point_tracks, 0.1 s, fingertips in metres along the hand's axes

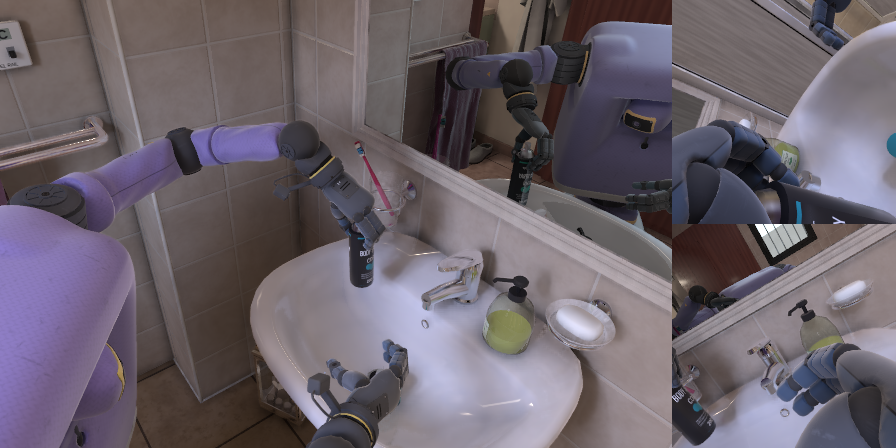R 39 199 751, -27 -25 93, 96 -17 24, 71, tips 17 -3 105, 26 83 107, 7 83 107. L 46 21 927, 29 69 66, -70 -31 64, 38, tips 17 -10 106, 26 -64 106, 7 -64 106. Camera 1531, 1 -82 -57
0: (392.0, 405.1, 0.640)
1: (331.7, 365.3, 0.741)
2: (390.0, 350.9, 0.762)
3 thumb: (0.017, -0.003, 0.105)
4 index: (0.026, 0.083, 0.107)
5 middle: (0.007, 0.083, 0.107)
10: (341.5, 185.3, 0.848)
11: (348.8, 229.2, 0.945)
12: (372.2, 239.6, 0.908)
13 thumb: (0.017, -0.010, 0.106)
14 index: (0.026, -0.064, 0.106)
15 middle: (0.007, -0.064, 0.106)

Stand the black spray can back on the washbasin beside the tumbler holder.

0: (391.9, 405.0, 0.640)
1: (331.6, 365.2, 0.741)
2: (389.9, 350.8, 0.762)
3 thumb: (0.017, -0.003, 0.106)
10: (353.1, 175.5, 0.883)
11: (357.0, 218.6, 0.979)
12: (376.8, 223.8, 0.958)
13 thumb: (0.019, -0.038, 0.099)
14 index: (0.026, -0.045, 0.100)
15 middle: (0.007, -0.054, 0.104)
